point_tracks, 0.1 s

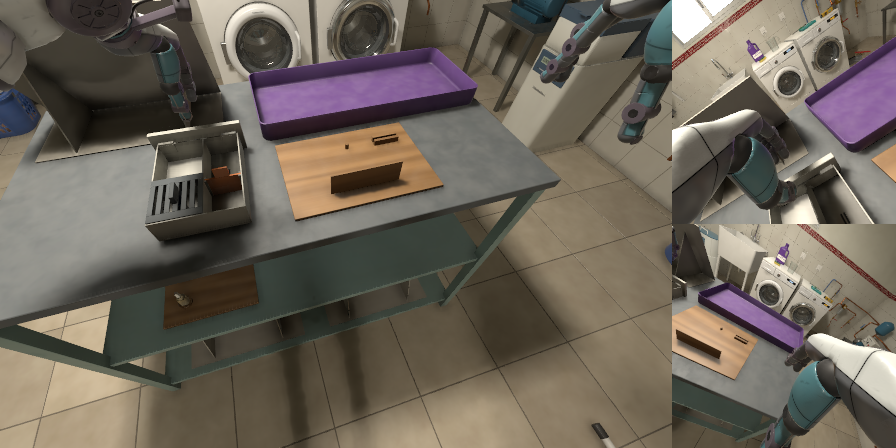R 337 -168 378, 0 59 81, -19 -79 58, 119, tips 21 -14 152, 30 130 154, 6 130 155. L -293 -237 555, -1 56 83, 25 80 -54, 40, tips 21 -28 153, 30 -88 155, 6 -89 155. Base. Camera 447, 0 -59 -81
0: (677.8, -20.5, 0.282)
1: (631.5, 127.0, 0.338)
2: (556.5, 70.0, 0.419)
3: (0.021, -0.014, 0.152)
4: (0.030, 0.130, 0.154)
5: (0.006, 0.130, 0.155)
10: (151.5, 31.5, 0.456)
11: (183.3, 109.8, 0.538)
12: (184.3, 92.1, 0.571)
13: (0.021, -0.028, 0.153)
14: (0.030, -0.088, 0.155)
15: (0.006, -0.089, 0.155)
base: (0.000, 0.000, 0.000)

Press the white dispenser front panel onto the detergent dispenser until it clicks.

0: (677.8, -20.4, 0.281)
1: (631.4, 127.2, 0.338)
2: (556.5, 70.1, 0.419)
10: (136.1, 5.3, 0.414)
11: (173.0, 94.4, 0.497)
12: (174.8, 76.4, 0.530)
13: (0.021, -0.027, 0.153)
